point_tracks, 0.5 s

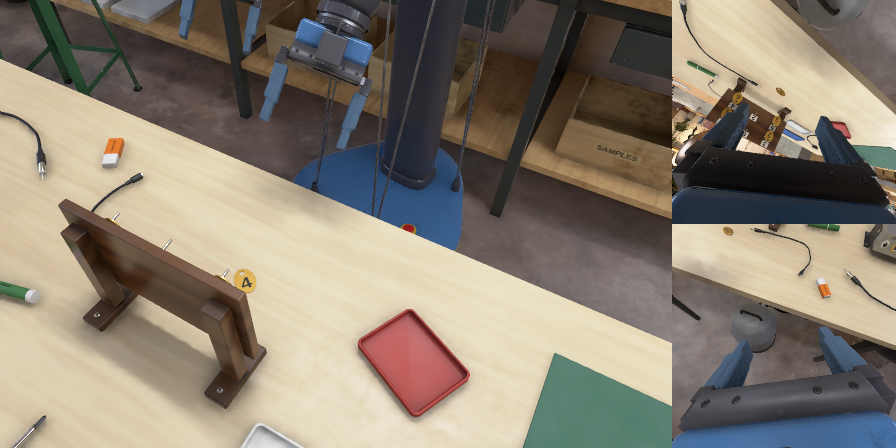R -200 -309 874, -22 97 10, -97 -21 -14, 94. L -40 -128 685, -35 93 15, 94 34 9, 94. Base. Camera 574, 0 -65 -76
0: (229.6, -35.9, 0.862)
1: (249.0, 46.2, 0.882)
2: (180.6, 28.8, 0.866)
10: (336.1, 35.3, 0.668)
11: (344.9, 140.6, 0.691)
12: (262.7, 109.6, 0.680)
base: (0.000, 0.000, 0.000)

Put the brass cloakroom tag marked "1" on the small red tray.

0: (229.8, -35.9, 0.862)
1: (249.3, 46.1, 0.882)
2: (180.8, 28.7, 0.867)
10: (317.5, 35.8, 0.673)
11: (320.3, 138.0, 0.664)
12: (246.0, 109.1, 0.698)
